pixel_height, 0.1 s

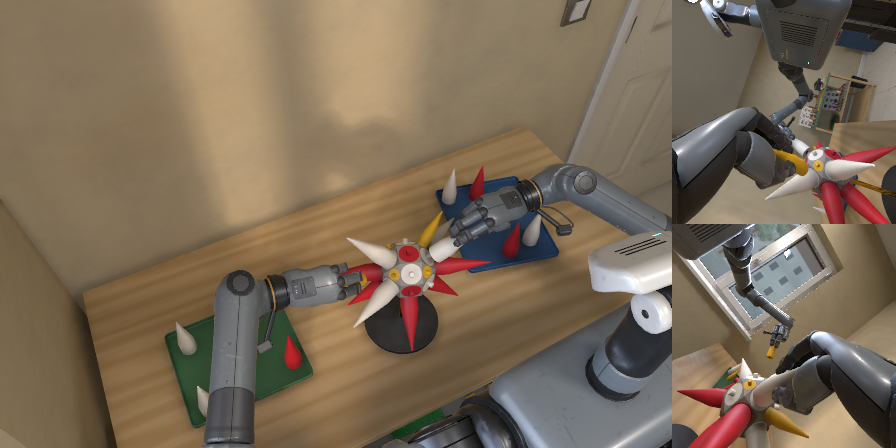R 227 923 697, -69 72 -8, -62 -65 -45, 17, tips 16 30 123, 25 63 125, 6 63 124, -14 42 56. L -3 910 585, 53 61 59, -83 53 19, 9, tips 17 -32 123, 24 -58 125, 6 -57 125, -14 -43 56. Base. Camera 1253, -2 78 62, 100 3 0

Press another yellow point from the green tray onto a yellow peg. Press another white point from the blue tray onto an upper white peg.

R461237327500500501485t504525491i499485495m500487494r500500500 L368281322513511505491t503474489i499515494m500515492r500501500 B500500500
